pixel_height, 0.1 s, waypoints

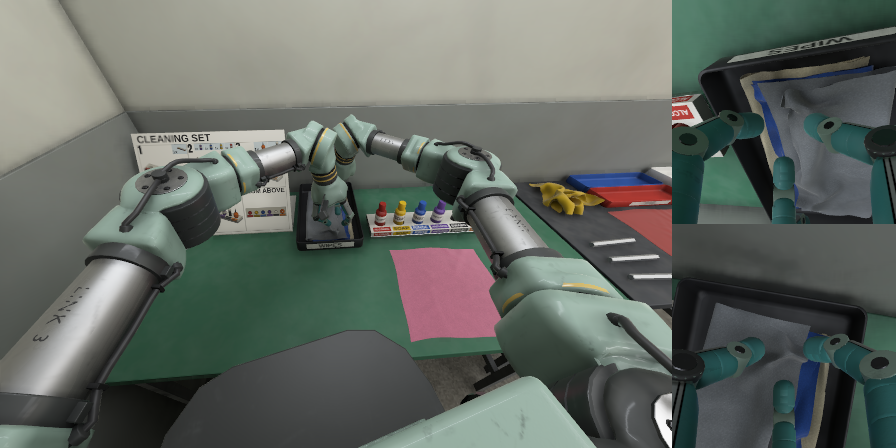R -5 430 662, -18 88 45, 93 29 -20, 35, tips 0 -25 146, 22 13 147, -22 13 146. L 2 432 483, 18 98 12, -90 21 -38, 36, tips 0 26 146, 22 -13 147, -23 -13 146. Base. Head -17 43. Camera 509, 0 69 73, 100 0 0

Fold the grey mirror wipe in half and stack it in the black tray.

R334181083500501500501t500500500i501500499m500500500 L336216081500500500499t500501500i501500499m500500500 B500501500 E500500
